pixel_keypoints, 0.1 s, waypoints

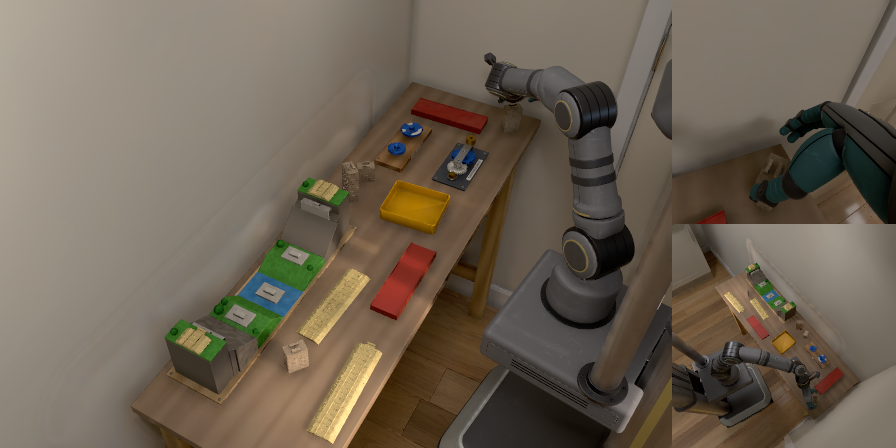R 443 -309 1702, -11 17 98, 98 -16 13, 63, tips 13 1 104, 18 77 106, 3 77 105. Base. Camera 1095, -2 -70 -71

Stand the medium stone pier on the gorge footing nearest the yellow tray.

R694301515658331514692324514t500500501i500500500m500500500 B500501500
